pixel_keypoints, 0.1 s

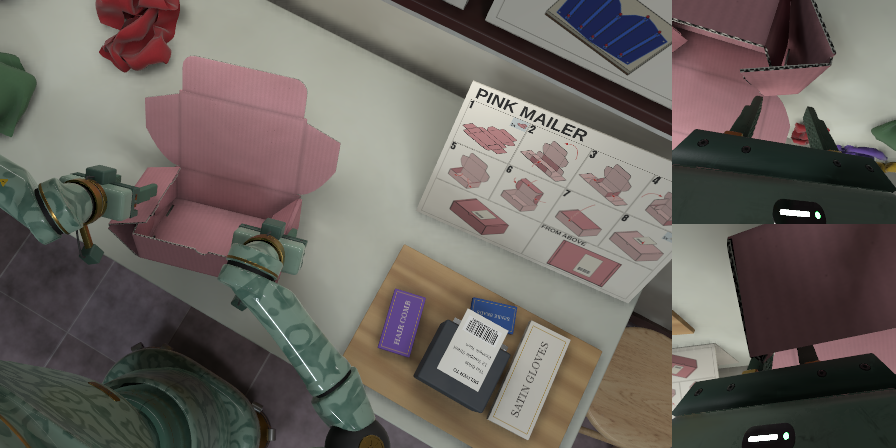R -94 16 1065, 13 -25 96, -97 -25 6, 28. L -344 -64 1040, 23 -22 95, -96 -24 18, 58. Base. Camera 1135, -1 -24 -97

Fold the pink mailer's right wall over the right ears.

R428555507456527506433518506 L248465502275438502315453499 B500500500
